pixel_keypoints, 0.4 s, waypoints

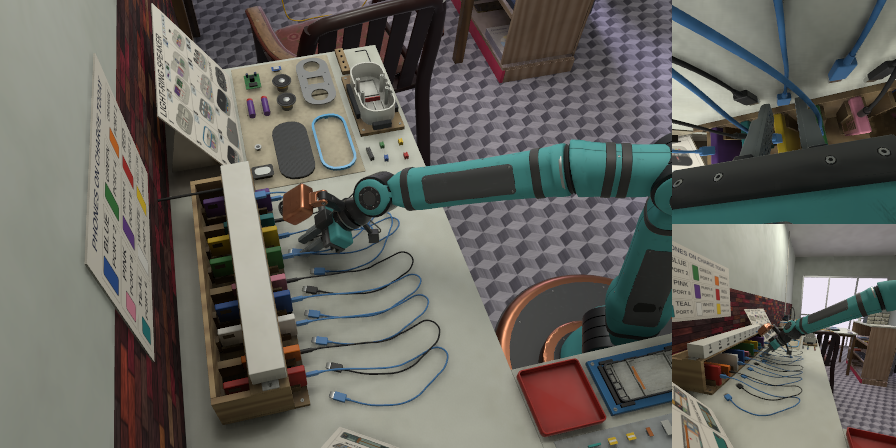R -68 49 1315, -70 49 52, 13 80 -59, 26. Camera 1964, -3 -59 -81

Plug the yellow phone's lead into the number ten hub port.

R503493501465518503467547500
